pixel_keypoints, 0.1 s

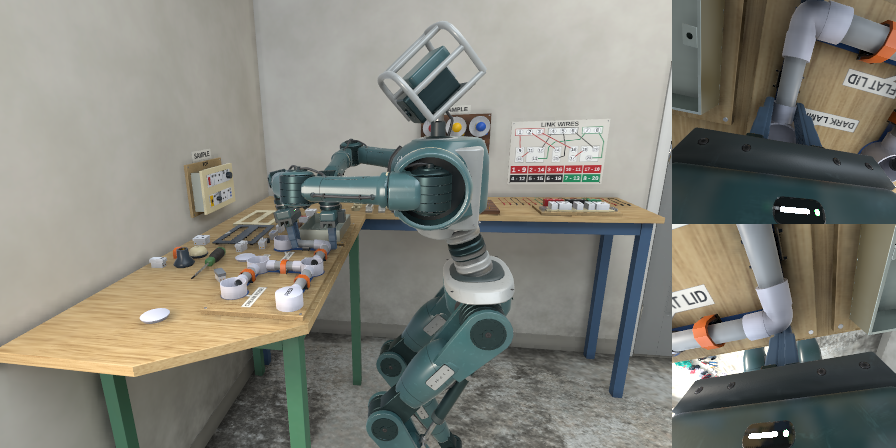R -9 68 1267, 8 96 26, 18 -27 95, 0. L -129 60 1289, 23 95 22, -17 26 -95, 29. Base. Camera 1277, -4 -96 -26

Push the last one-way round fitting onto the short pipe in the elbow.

R493476501495532501496529501 L450475503460528512462526491 B500500500
